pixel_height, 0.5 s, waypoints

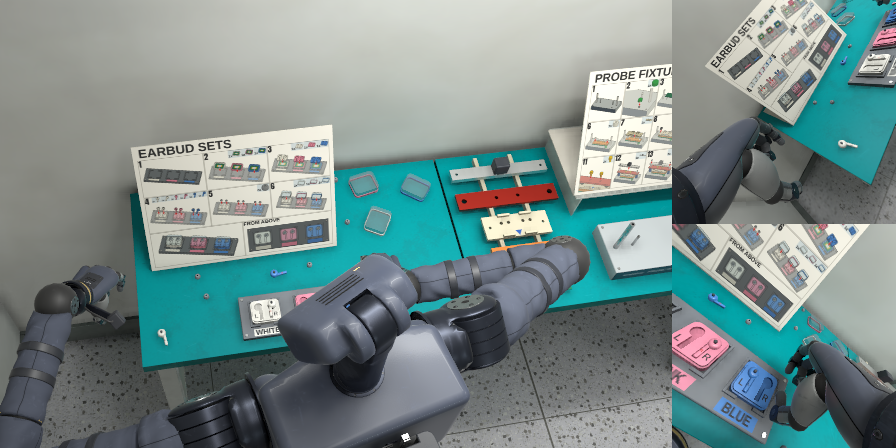R 195 1618 804, -2 100 0, -25 0 97, 16, tips 17 25 107, 17 69 108, 6 43 74, -10 41 66, -22 40 59. L -338 1531 706, 1 100 1, -33 1 -94, 40, tips 15 -9 124, 15 -85 125, 6 -43 74, -10 -40 66, -21 -39 60. Base. Camera 1659, 6 86 51, 100 -7 0

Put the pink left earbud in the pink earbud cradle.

R404284024500562498499t500500500i500500499m500500499r500500500l500500499 L110302128500500500501t500500500i500501500m500500500r500500500l500500500 B500500500
